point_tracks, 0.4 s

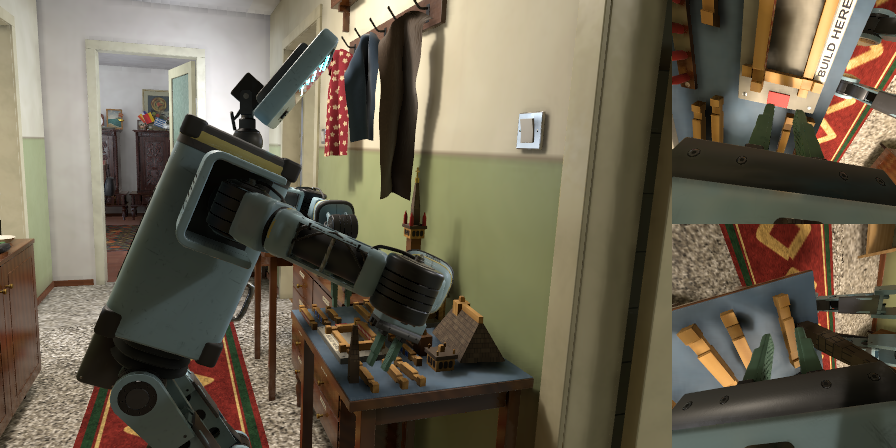R 94 304 1102, -43 90 2, -85 -40 -33, 28. L 14 214 1375, -2 99 15, -96 2 -29, 25. Base. Camera 517, 3 -99 -16
0: (401.4, 312.2, 1.099)
1: (386.8, 364.6, 1.110)
2: (368.8, 357.9, 1.094)
10: (341.0, 258.3, 1.356)
11: (332.1, 301.6, 1.368)
12: (347.8, 300.4, 1.381)
base: (0.000, 0.000, 0.000)

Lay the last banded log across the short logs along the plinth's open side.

0: (401.3, 312.4, 1.099)
1: (386.7, 364.8, 1.109)
2: (368.6, 358.0, 1.093)
10: (314.8, 257.0, 1.436)
11: (306.3, 297.8, 1.448)
12: (321.4, 296.8, 1.461)
